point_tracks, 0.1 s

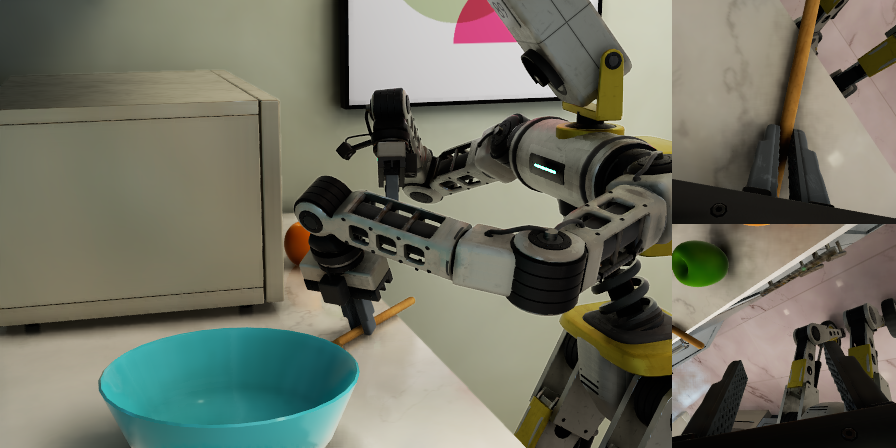R 98 -11 1685, 0 96 -27, 5 27 96, 68. L 37 138 1353, 25 77 59, 86 11 -50, 10. Camera 465, -1 -97 -23
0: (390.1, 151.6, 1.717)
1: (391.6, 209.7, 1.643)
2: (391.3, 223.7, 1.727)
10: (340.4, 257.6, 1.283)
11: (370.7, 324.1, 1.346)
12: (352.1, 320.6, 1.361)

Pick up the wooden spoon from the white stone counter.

10: (340.5, 257.6, 1.283)
11: (378.0, 325.4, 1.340)
12: (345.0, 319.3, 1.366)
